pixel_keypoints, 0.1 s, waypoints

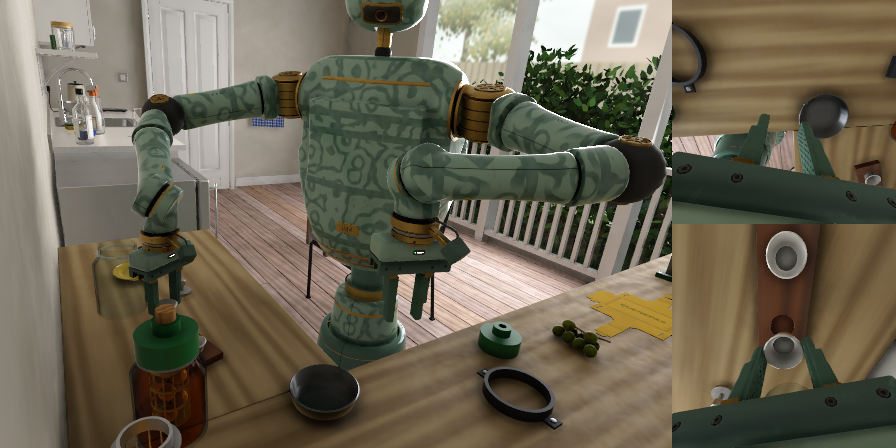R -334 155 824, -8 94 32, -42 26 -87, 43. L 101 132 641, -7 94 32, -96 2 -27, 35. Base. Camera 1304, 7 -95 -32

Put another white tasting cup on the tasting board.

R326532500340607497318626503 L575518500548630500581626500 B500500500
